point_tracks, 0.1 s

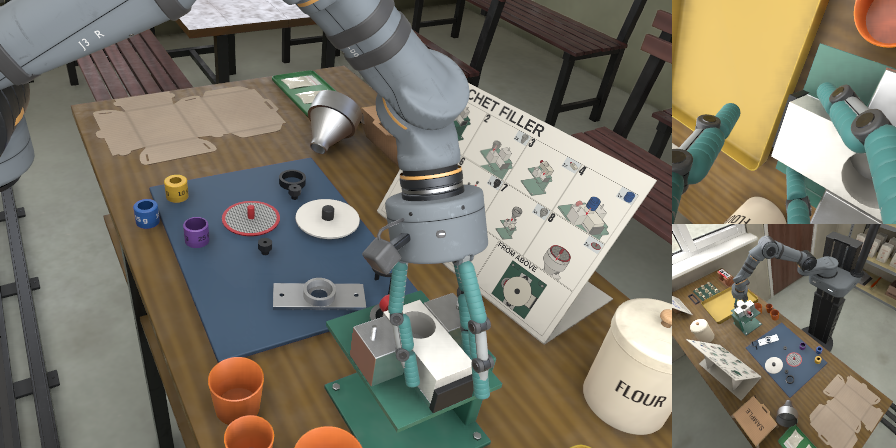R 129 160 675, 15 96 22, -99 13 10, 76. Base. Camera 710, 7 -80 -60
0: (440.7, 265.2, 0.649)
1: (497.6, 364.5, 0.670)
2: (409.1, 373.9, 0.680)
base: (0.000, 0.000, 0.000)

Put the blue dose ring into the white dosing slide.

0: (440.4, 263.0, 0.648)
1: (497.6, 362.4, 0.669)
2: (408.9, 372.0, 0.679)
